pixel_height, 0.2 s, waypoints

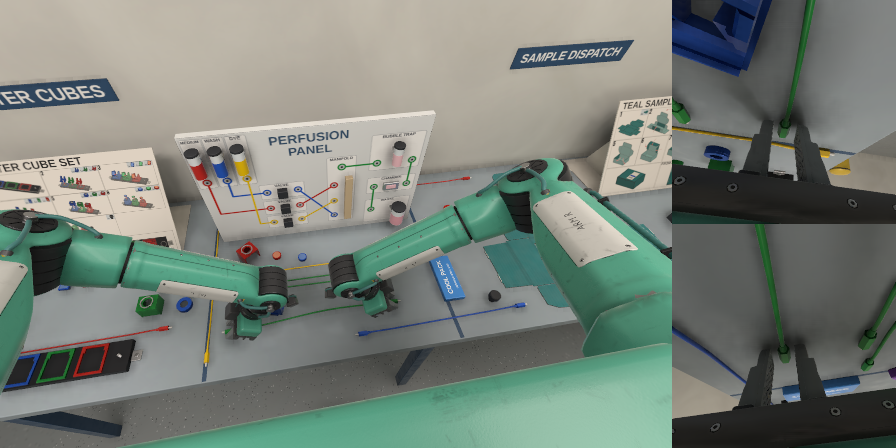R 141 745 347, 57 81 11, -17 -2 99, 22. L -251 744 273, -57 82 -10, 17 -1 -99, 22. Base. Camera 762, 0 78 63, 100 0 0

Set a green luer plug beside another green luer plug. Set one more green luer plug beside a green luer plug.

R390299018500500500500 L231328018 B500500500
